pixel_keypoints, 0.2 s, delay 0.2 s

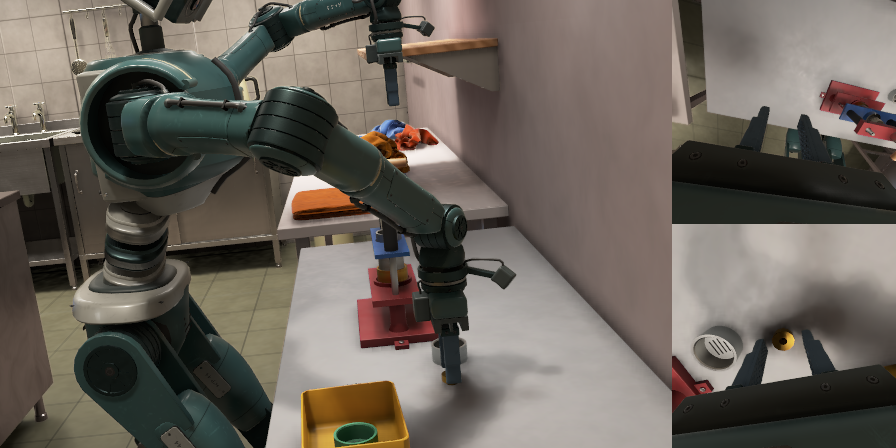R 165 205 1137, 11 97 22, 0 22 -98, 46. L 116 -254 1614, 11 97 22, 0 22 -98, 38. Base. Camera 496, -11 -97 -22

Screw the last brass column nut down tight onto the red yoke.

R606600502610704502616733502 B500500500
